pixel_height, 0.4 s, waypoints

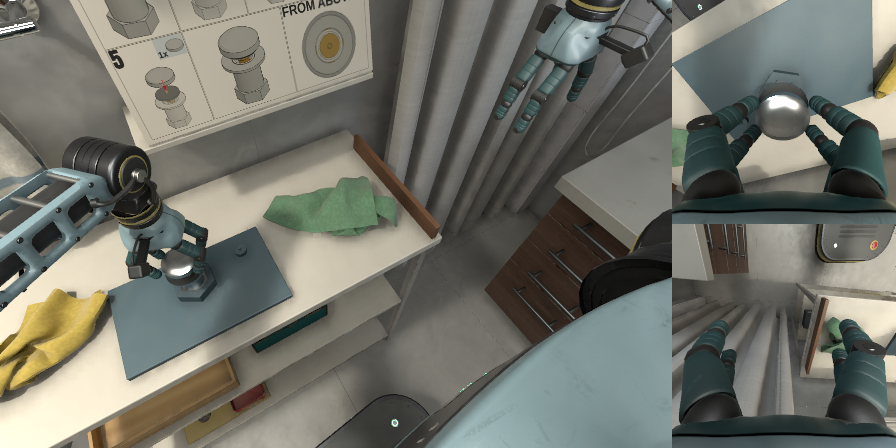R 318 344 472, 0 100 0, -82 0 -58, 112, tips 19 -66 131, 19 66 131, -19 66 131, -19 -66 131. L -266 525 291, 0 100 0, -99 0 -13, 51, tips 19 34 131, 19 -34 131, -19 -34 131, -19 34 131. Base. Camera 630, 0 82 57, 100 0 0

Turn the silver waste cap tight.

R538101286500500500500 L177260105500397501490t499495500i500505500m500505500r500495500 B500500500
